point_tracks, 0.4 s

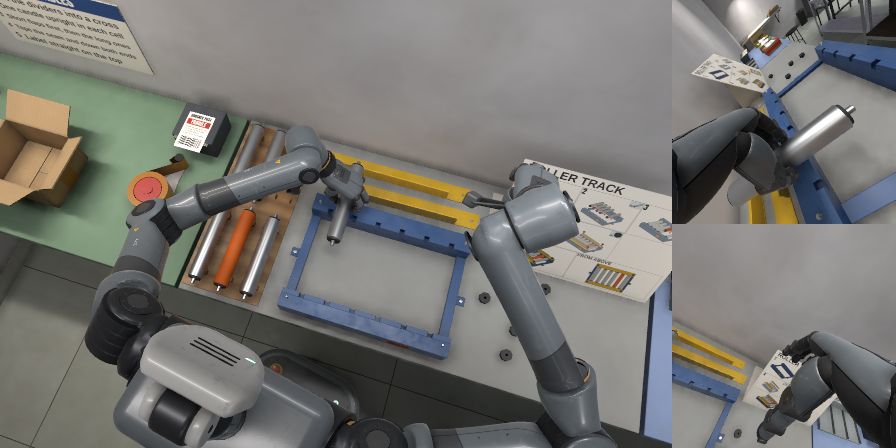R 297 -31 830, 1 36 93, 46 -83 32, 96, tips 17 -13 122, 29 106 124, 6 107 125, -18 107 121. L 23 -54 1210, 0 36 93, -95 -28 11, 31, tips 17 -24 123, 26 -72 125, 6 -72 124, -14 -43 56. Base. Camera 1221, -1 -36 -93
0: (535.2, 172.2, 0.718)
1: (496.7, 232.9, 0.811)
2: (520.1, 177.5, 0.848)
3: (0.017, -0.013, 0.122)
4: (0.029, 0.106, 0.124)
5: (0.006, 0.107, 0.125)
6: (-0.018, 0.107, 0.121)
10: (345.3, 180.0, 1.098)
11: (334.6, 198.3, 1.213)
12: (354.3, 204.0, 1.207)
13: (0.017, -0.024, 0.123)
14: (0.026, -0.072, 0.125)
15: (0.006, -0.072, 0.124)
16: (-0.014, -0.043, 0.056)
base: (0.000, 0.000, 0.000)

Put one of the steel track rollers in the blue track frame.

0: (535.5, 172.5, 0.718)
1: (496.9, 233.1, 0.811)
2: (520.3, 177.7, 0.848)
10: (379.7, 207.9, 1.072)
11: (368.6, 224.9, 1.186)
12: (382.8, 229.0, 1.182)
13: (0.019, -0.049, 0.115)
14: (0.025, -0.060, 0.122)
15: (0.006, -0.060, 0.120)
16: (-0.013, -0.043, 0.056)
